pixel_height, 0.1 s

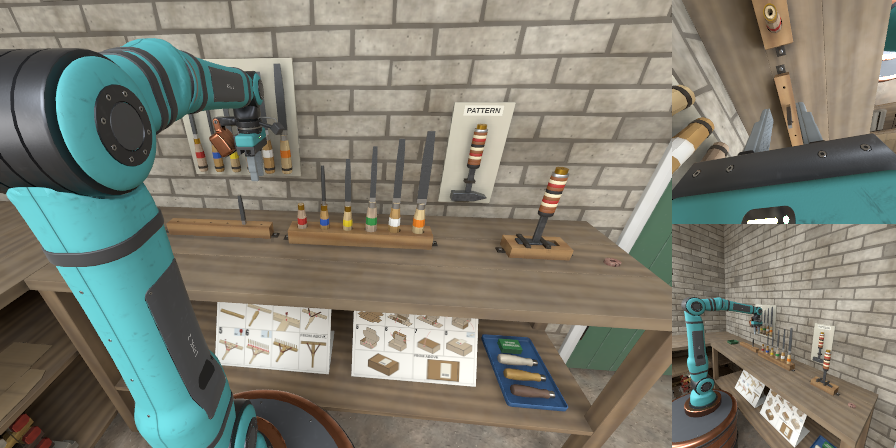R -231 298 823, 1 100 0, -10 0 -100, 34. Camera 507, -1 49 87, 100 1 0

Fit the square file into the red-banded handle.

R239180187500500501500
